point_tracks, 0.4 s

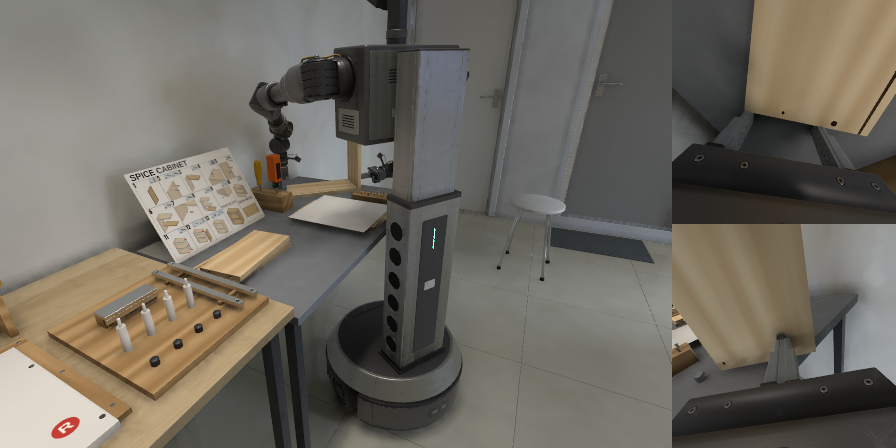R 108 -232 1776, -96 22 -20, -27 -38 89, 0. L -249 -165 1689, 2 91 40, 27 38 -88, 80. Base. Camera 1279, -3 -91 -40
0: (379.3, 171.6, 1.800)
1: (357.4, 176.8, 1.767)
2: (356.1, 175.7, 1.785)
10: (280.2, 163.1, 1.640)
11: (283.8, 191.3, 1.644)
12: (280.9, 185.0, 1.733)
base: (0.000, 0.000, 0.000)

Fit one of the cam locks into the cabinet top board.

0: (377.6, 171.8, 1.798)
1: (355.8, 177.0, 1.765)
2: (354.4, 175.9, 1.783)
10: (280.2, 163.1, 1.640)
11: (283.9, 191.3, 1.644)
12: (280.9, 185.0, 1.732)
